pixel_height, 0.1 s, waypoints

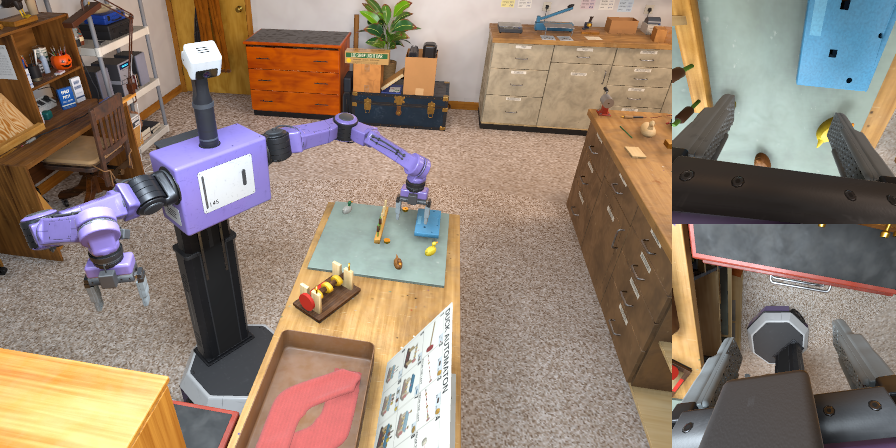R -504 796 867, 0 100 0, -99 0 -15, 94. L 273 1017 1550, -2 100 -4, 95 0 -30, 94. Base. Camera 1130, 0 56 83, 100 1 0

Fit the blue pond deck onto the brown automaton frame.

R121300334 L423211097502496499501 B500500500
